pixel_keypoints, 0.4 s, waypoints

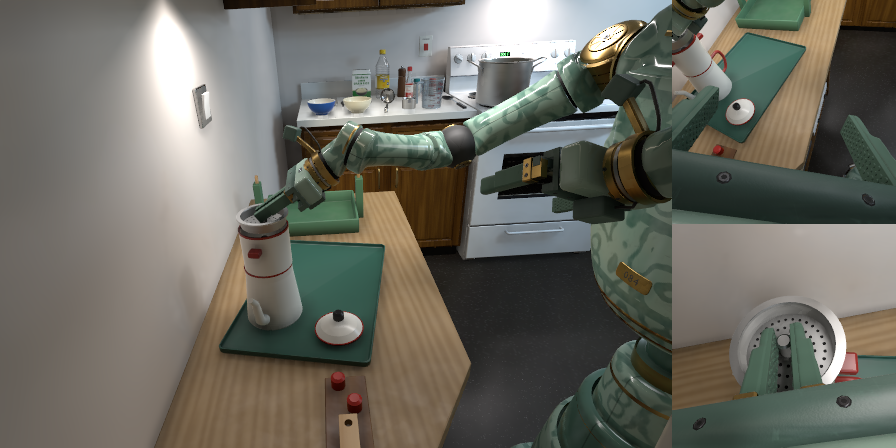R -136 -22 739, -81 54 22, -6 -45 89, 12. L 247 -37 510, -35 11 93, 93 18 33, 110. Base. Camera 1350, -5 -89 -45

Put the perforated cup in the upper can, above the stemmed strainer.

R477440512427498518427491504 L784424500 B500500500
